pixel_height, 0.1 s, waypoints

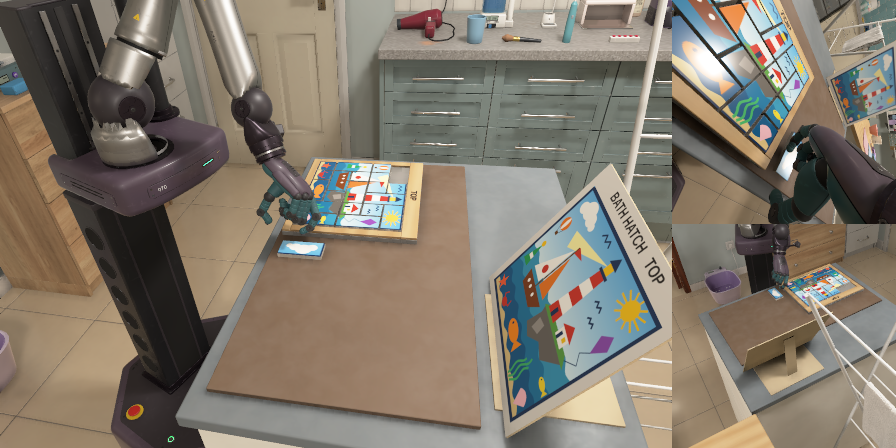R -130 540 747, -31 89 -34, 94 22 -27, 37, tips 15 11 114, 15 83 114, 6 43 74, -10 40 66, -21 39 60. Camera 579, -3 58 81, 100 5 0

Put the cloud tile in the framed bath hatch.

R285230032500500500499t500500500i500499499m500500500r500500500l500500500
